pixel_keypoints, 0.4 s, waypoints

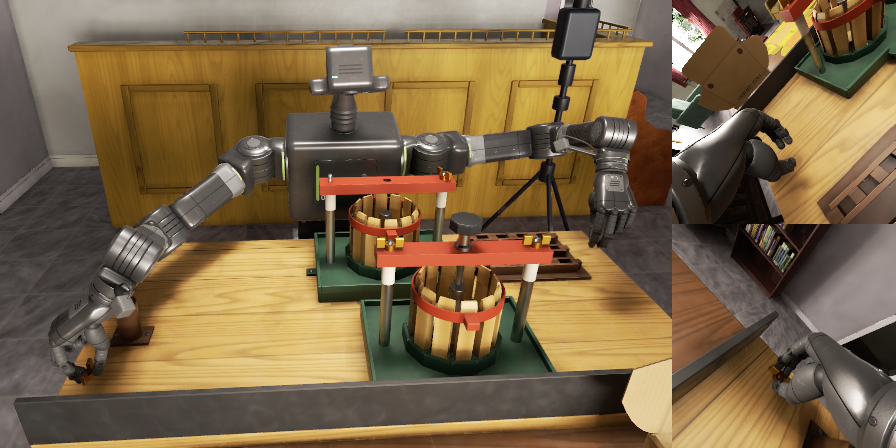R -412 242 864, -1 89 46, -94 14 -30, 10, tips 16 32 124, 24 56 126, 6 56 125, -10 40 59, -21 39 53. L 546 29 1102, -1 89 46, 19 -45 87, 19, tips 15 -29 125, 24 -64 126, 7 -64 126, -10 -40 66, -21 -39 60. Base. Camera 674, 0 -89 -46

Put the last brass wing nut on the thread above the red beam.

R283544533302629535291639530t501519494i498490496m500492496r500501497l500501498 L770441500754512500758526500t500500500i500500500m500500500r500500500l500500500 B500500500
